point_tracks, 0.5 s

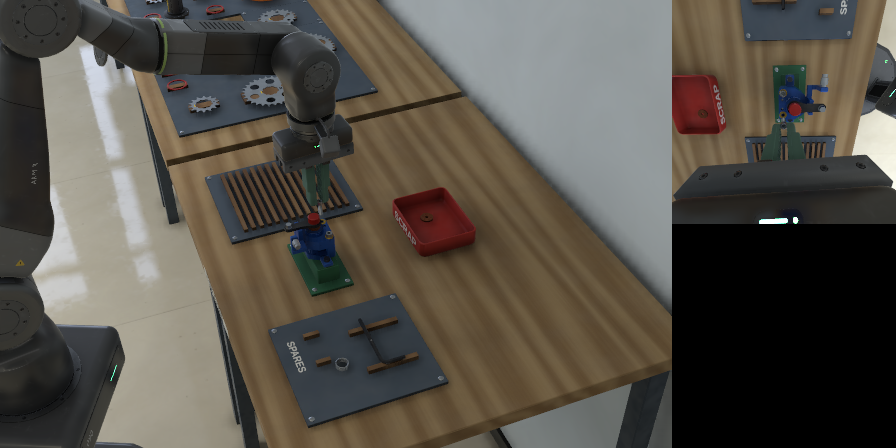R -29 -45 1360, 5 77 63, -91 29 -28, 8. Base. Camera 941, -5 -77 -63
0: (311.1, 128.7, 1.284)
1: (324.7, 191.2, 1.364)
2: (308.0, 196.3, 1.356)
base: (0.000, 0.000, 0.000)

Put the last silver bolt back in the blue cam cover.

0: (312.8, 131.2, 1.289)
1: (323.0, 194.5, 1.367)
2: (311.0, 198.1, 1.361)
